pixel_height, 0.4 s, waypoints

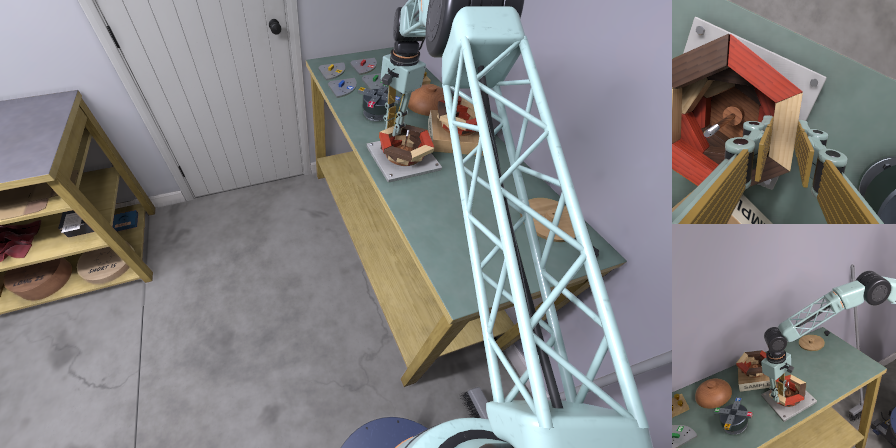R 213 698 1014, 0 100 -1, -56 0 83, 29. Base. Camera 796, 0 78 62, 100 0 0

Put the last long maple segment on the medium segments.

R393126096500500501515 B500500500
